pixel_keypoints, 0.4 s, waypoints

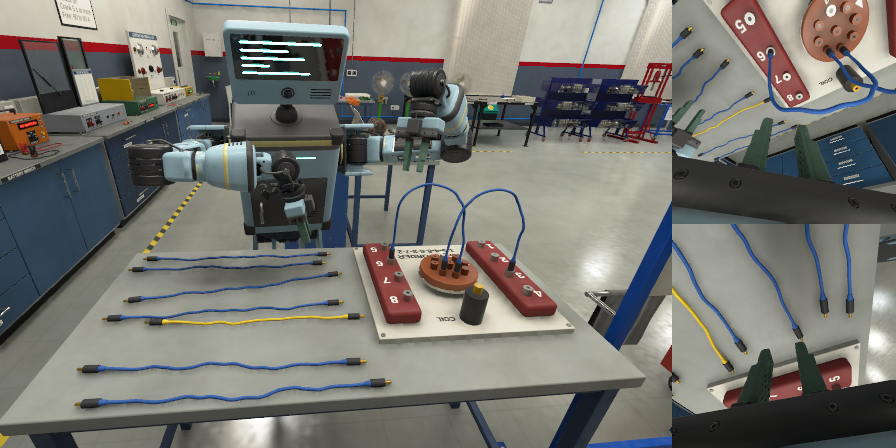R -83 33 945, 22 85 49, -3 -49 87, 27. L 200 -148 875, -15 98 13, 79 19 -58, 27. Base. Camera 604, 3 -90 -44

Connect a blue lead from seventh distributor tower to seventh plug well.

R417478466419546465420528474 L537385473546458487530454504 B500500500
